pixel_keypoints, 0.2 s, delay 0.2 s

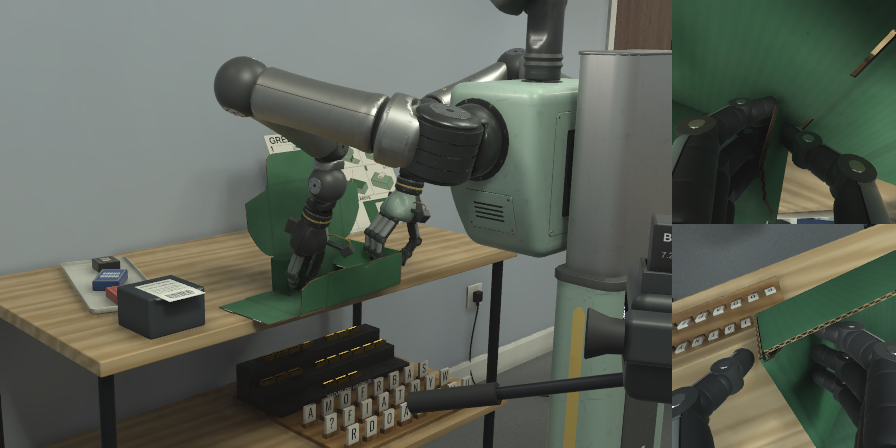R 117 70 1864, -24 95 19, -84 -11 -53, 47, tips 0 -34 145, 23 31 147, 0 31 146, -23 31 147. L -86 120 1785, -29 85 43, -37 32 -87, 0, tips 0 5 143, 23 -13 145, 0 -10 147, -23 -7 146. Base. Camera 1302, 1 -97 -22

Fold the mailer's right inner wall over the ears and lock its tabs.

R554477511557555511538559508t500501500i500501500m500500500r500497500 L474519501456594500460589500t500485492i500502501m500513495r500513494 B500500500
